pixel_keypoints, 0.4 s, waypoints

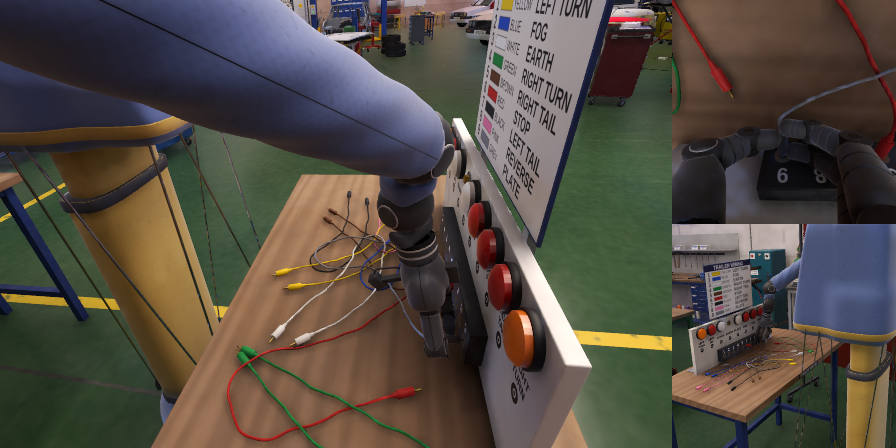R 178 193 600, 32 84 45, 22 -53 82, 1, tips 0 -15 160, 15 3 159, -15 13 161. Base. Camera 538, -6 -85 -53

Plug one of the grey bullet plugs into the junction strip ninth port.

R594588500607673503607663496t500522485i500486490m500481489
